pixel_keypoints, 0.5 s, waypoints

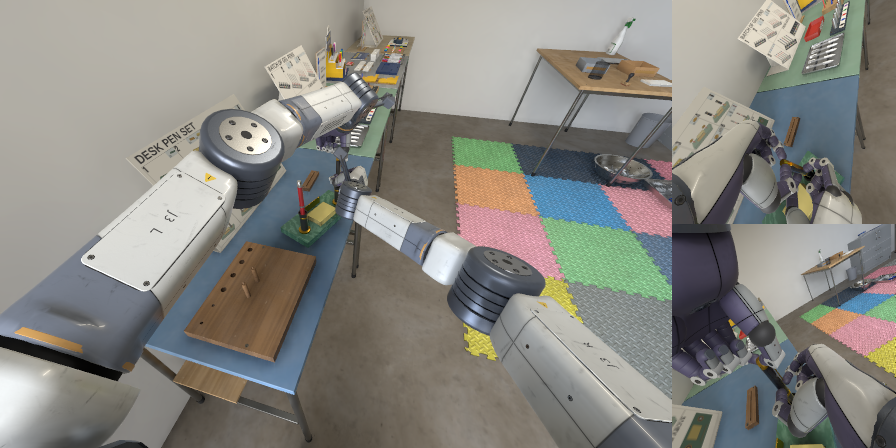R 5 -142 804, -57 -16 81, 78 -43 46, 1, tips 19 35 108, 18 57 108, 6 45 63, -10 43 56, -22 42 51. L 4 -180 764, 0 74 67, 48 59 -65, 1, tips 18 -35 106, 19 -57 108, 6 -43 73, -10 -40 65, -21 -39 59. Head 12 44. Camera 1350, 0 -72 -69

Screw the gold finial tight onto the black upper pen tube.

R527428501499428503503426498t503529475i507475479m500500500r500499500l501499501 L500338501501404504500400498t500485492i502515490m500500494r500500495l501500495
